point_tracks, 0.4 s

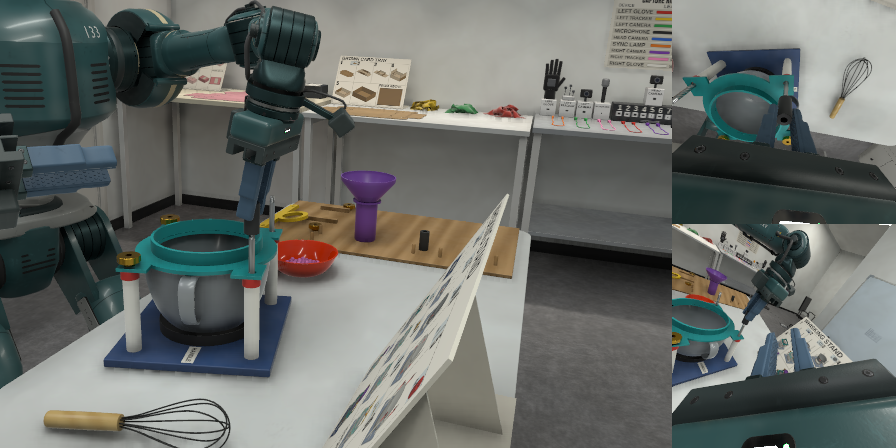R -222 -53 589, 79 -14 60, 47 -49 -73, 20. L -106 -22 791, -24 91 34, -31 26 -91, 18. Base. Camera 439, 4 -96 -29
0: (-52.1, 178.5, 0.517)
1: (92.7, 177.8, 0.604)
2: (101.1, 153.9, 0.575)
10: (270.5, 112.7, 0.750)
11: (243.6, 209.3, 0.774)
12: (256.8, 202.0, 0.809)
base: (0.000, 0.000, 0.000)

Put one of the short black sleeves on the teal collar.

0: (-52.0, 178.3, 0.517)
1: (92.8, 177.6, 0.604)
2: (101.2, 153.7, 0.575)
10: (271.1, 116.1, 0.752)
11: (247.4, 210.6, 0.784)
12: (254.4, 206.7, 0.803)
